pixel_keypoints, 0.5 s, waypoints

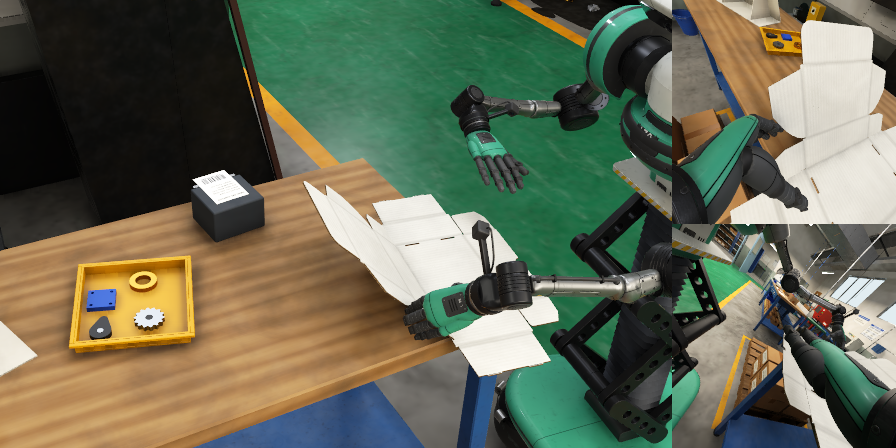R 356 -72 1990, 8 98 19, 25 17 -95, 30, tips 56 103 74, 27 143 96, 4 153 102, -18 145 97, -40 124 84. L 186 143 1596, 7 16 98, 96 -29 -2, 96, tips 15 13 123, 21 -105 124, 4 -106 125, -13 -108 121, -28 -103 103. Base. Camera 1973, 2 -82 -57

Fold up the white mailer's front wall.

R656369500i500500500m500500500r500500500l500500500 L629540512666594492601586508t500500500i500499499m500500500r500501500l500499500 B500500500
